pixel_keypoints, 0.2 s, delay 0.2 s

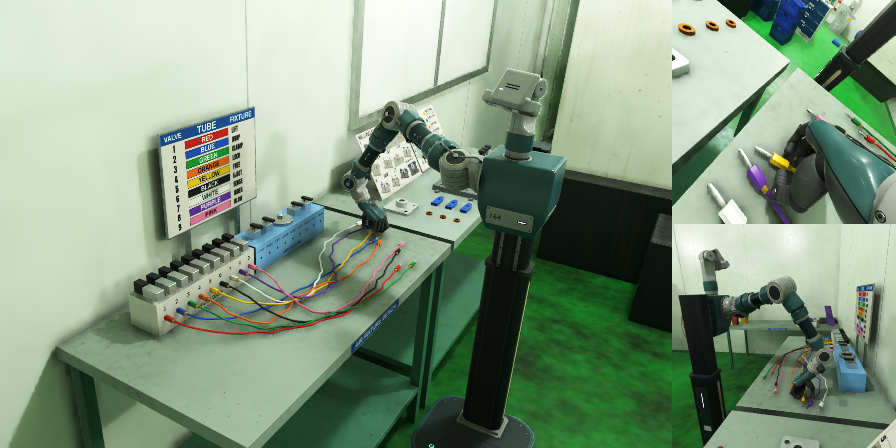R 143 29 2288, -10 85 52, 88 31 -35, 12, tips 17 28 107, 18 67 108, 6 43 74, -10 40 66, -22 39 60. Base. Camera 979, 4 -91 -42

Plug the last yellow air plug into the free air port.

R540471501533510500539513502t500505500i500495500m500500500r500500500l500500500 B500500500
